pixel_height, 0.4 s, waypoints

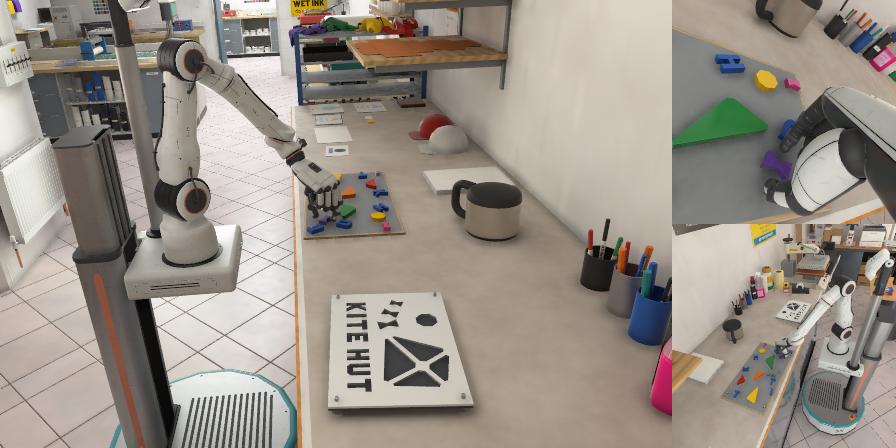R -65 727 1606, 1 100 0, 89 -1 -46, 25, tips 21 34 177, 21 99 178, 9 62 105, -14 57 94, -31 56 84. Base. Camera 764, -2 43 90, 100 4 0

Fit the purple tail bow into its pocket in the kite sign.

R324216027500500500501t499499500i500500500m500500500r500500500l500500500 B500500500
